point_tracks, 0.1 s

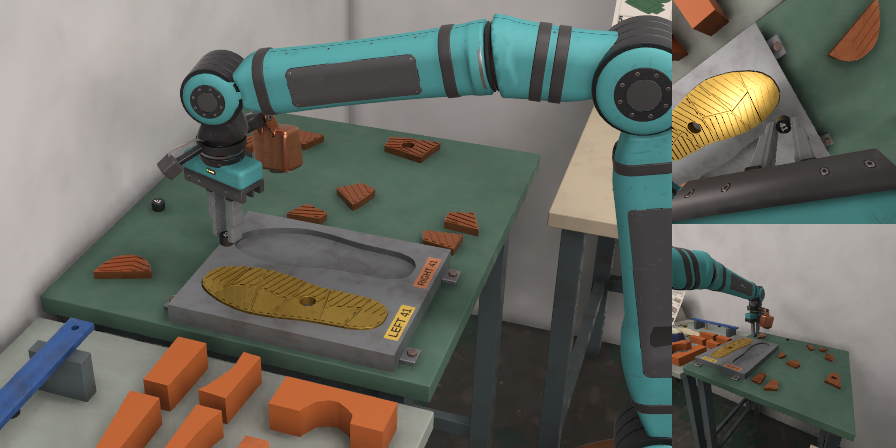R -157 8 1615, 0 85 53, -78 -32 53, 20. Camera 930, -1 -85 -52
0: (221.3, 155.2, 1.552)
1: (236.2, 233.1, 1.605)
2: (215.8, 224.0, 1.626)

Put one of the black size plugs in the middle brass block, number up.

0: (258.7, 167.2, 1.505)
1: (268.2, 244.6, 1.563)
2: (257.3, 240.1, 1.573)
